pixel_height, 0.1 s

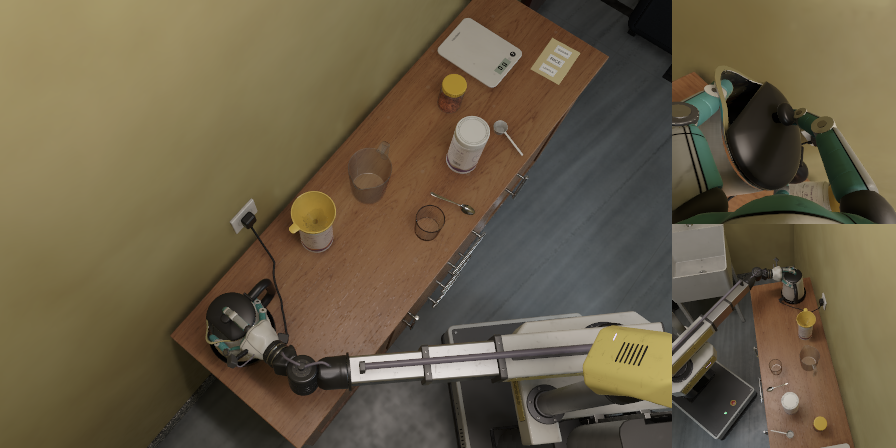R -285 1493 309, -77 23 60, 48 -43 77, 92, tips 0 -69 145, 0 6 146, -79 38 142. Camera 1721, -2 94 34, 100 2 0

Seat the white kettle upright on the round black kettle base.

R225313226500500500492t500499500i499500500m499499500
